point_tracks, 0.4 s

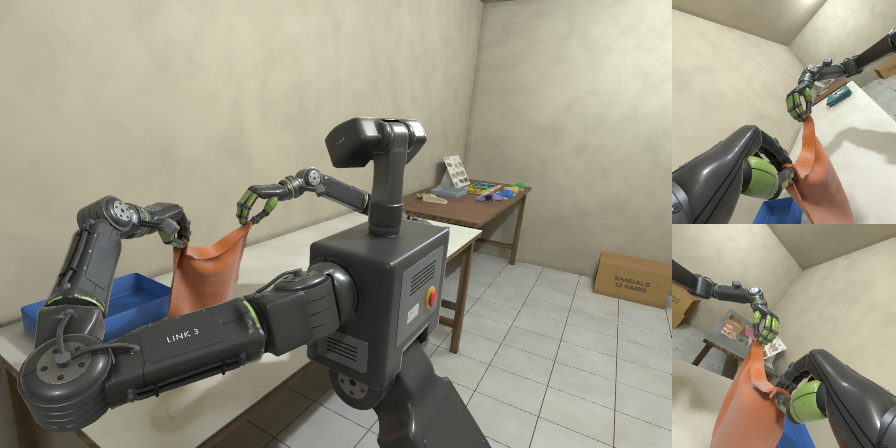R -232 -5 1085, -50 86 -12, -62 -45 -64, 1, tips 15 42 123, 21 58 125, 4 57 125, -13 52 122, -28 54 109. L -342 40 907, 7 64 76, -21 76 -62, 0, tips 16 -44 122, 20 -58 125, 4 -57 124, -13 -54 122, -27 -56 110. Base. Camera 1438, 5 -96 -27
0: (270.8, 182.9, 1.099)
1: (250.1, 223.1, 1.091)
2: (244.1, 219.5, 1.078)
3: (0.015, 0.042, 0.123)
4: (0.021, 0.058, 0.125)
5: (0.004, 0.057, 0.125)
6: (-0.013, 0.052, 0.122)
7: (-0.028, 0.054, 0.109)
10: (158.8, 204.0, 0.816)
11: (178.2, 244.5, 0.901)
12: (182.2, 237.4, 0.914)
13: (0.016, -0.044, 0.122)
14: (0.020, -0.058, 0.125)
15: (0.004, -0.057, 0.124)
16: (-0.013, -0.054, 0.122)
17: (-0.027, -0.056, 0.110)
base: (0.000, 0.000, 0.000)

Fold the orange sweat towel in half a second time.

0: (279.9, 166.3, 1.081)
1: (254.2, 204.3, 1.068)
2: (248.7, 199.8, 1.056)
3: (0.017, 0.051, 0.120)
4: (0.021, 0.051, 0.123)
5: (0.005, 0.053, 0.123)
10: (159.6, 183.6, 0.787)
11: (181.3, 222.6, 0.881)
12: (184.6, 215.0, 0.892)
13: (0.017, -0.049, 0.120)
14: (0.020, -0.051, 0.123)
15: (0.004, -0.056, 0.124)
16: (-0.013, -0.053, 0.122)
17: (-0.027, -0.055, 0.110)
